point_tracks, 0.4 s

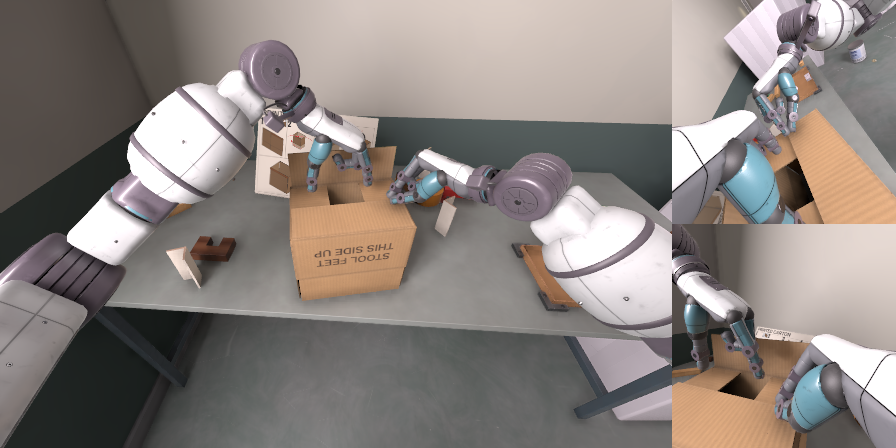R 134 -64 610, -61 45 66, -15 -88 46, 0, tips 22 51 152, 26 66 155, 8 54 84. L 10 -93 600, 0 68 73, -99 12 -11, 70, tips 22 3 154, 22 -120 155, 9 -54 93. Base. Head -7 43. Camera 1415, 0 -73 -68
0: (441.5, 162.5, 0.531)
1: (396.2, 198.1, 0.605)
2: (394.0, 190.6, 0.614)
3: (0.022, 0.051, 0.152)
4: (0.026, 0.066, 0.155)
5: (0.008, 0.054, 0.084)
10: (340.1, 129.8, 0.512)
11: (319.0, 182.8, 0.595)
12: (359.5, 178.8, 0.605)
13: (0.022, 0.003, 0.154)
14: (0.022, -0.120, 0.155)
15: (0.009, -0.054, 0.093)
base: (0.000, 0.000, 0.000)
head: (-0.120, 0.746)

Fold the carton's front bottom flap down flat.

0: (441.3, 163.2, 0.532)
1: (396.1, 198.7, 0.607)
2: (393.9, 191.2, 0.616)
3: (0.021, 0.050, 0.152)
4: (0.026, 0.064, 0.155)
5: (0.009, 0.055, 0.081)
10: (335.1, 148.1, 0.466)
11: (317.9, 189.5, 0.571)
12: (348.7, 185.5, 0.577)
13: (0.022, -0.016, 0.156)
14: (0.023, -0.102, 0.158)
15: (0.009, -0.054, 0.089)
